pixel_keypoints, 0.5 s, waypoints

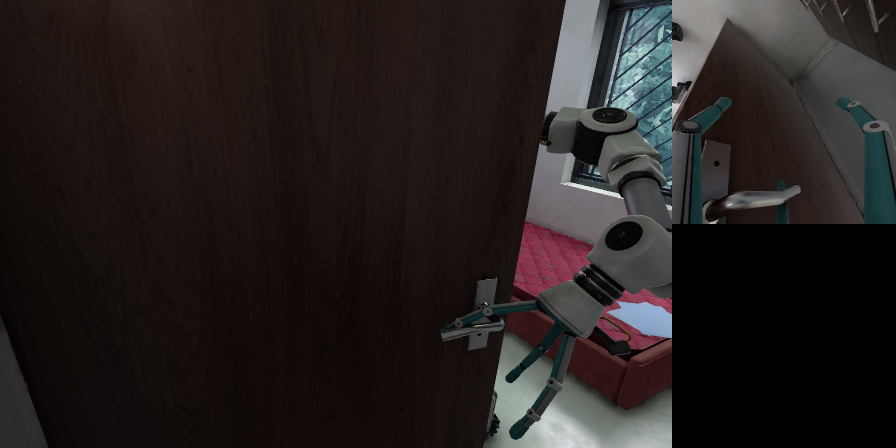R 250 251 614, -59 74 31, -68 -27 -68, 175, tips 0 -95 199, 82 47 200, -86 46 199. Base. Camera 1404, 0 -94 -35

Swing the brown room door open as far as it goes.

R714669482673735485631744481t500500500i500500500m506502501 B500500500
